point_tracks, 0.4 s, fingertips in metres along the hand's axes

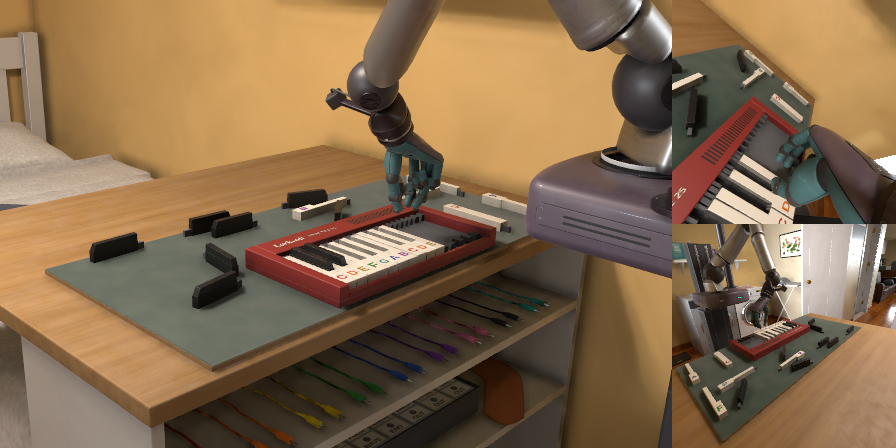R 115 -36 1348, -3 95 32, 69 -21 69, 21, tips 15 29 125, 24 65 125, 6 65 125, -10 40 66, -21 39 60. Base. Camera 496, 3 -95 -32
0: (408.9, 130.2, 1.309)
1: (396.5, 203.9, 1.334)
2: (412.0, 199.2, 1.362)
3 thumb: (0.015, 0.029, 0.125)
4 index: (0.024, 0.065, 0.125)
5 middle: (0.006, 0.065, 0.125)
6 ring: (-0.010, 0.040, 0.066)
7 little: (-0.021, 0.039, 0.060)
base: (0.000, 0.000, 0.000)

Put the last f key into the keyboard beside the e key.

0: (409.3, 130.3, 1.310)
1: (396.8, 204.0, 1.334)
2: (412.5, 199.2, 1.363)
4 index: (0.023, 0.065, 0.126)
7 little: (-0.021, 0.039, 0.059)
base: (-0.001, -0.046, 0.000)
